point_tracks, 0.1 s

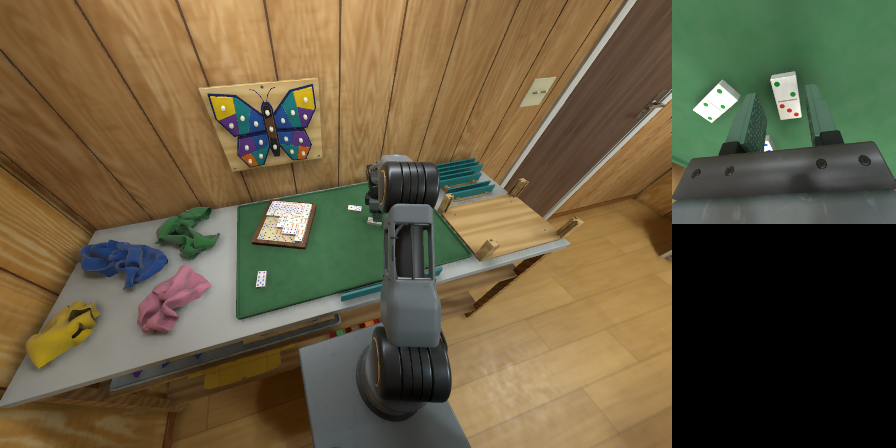R 168 -38 881, 15 69 71, -26 72 -64, 42. Base. Camera 689, 0 -67 -75
0: (377.3, 189.0, 0.795)
1: (378.9, 207.9, 0.900)
2: (376.7, 218.8, 0.861)
base: (0.000, 0.000, 0.000)

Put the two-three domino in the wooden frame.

0: (375.8, 189.5, 0.798)
1: (379.1, 208.4, 0.901)
2: (376.8, 219.3, 0.862)
